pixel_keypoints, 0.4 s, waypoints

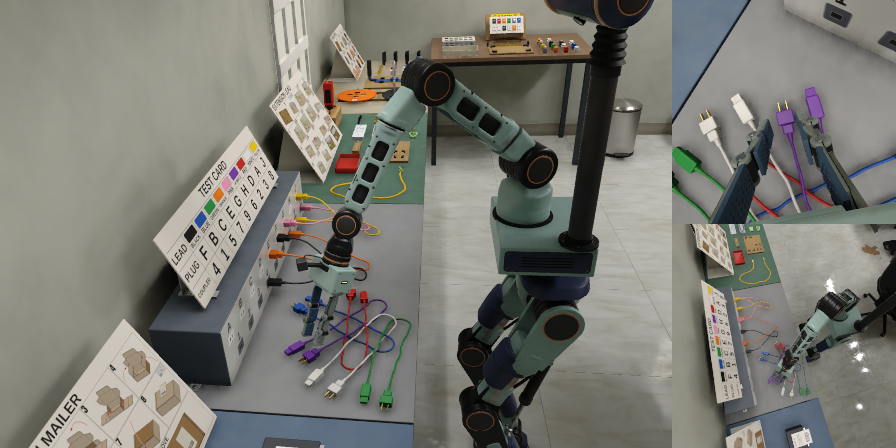R -52 257 1391, -28 93 24, -60 -36 72, 33. Base. Camera 968, -7 -87 -48

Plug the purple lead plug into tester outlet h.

R489616515483693512469674515 B500500500
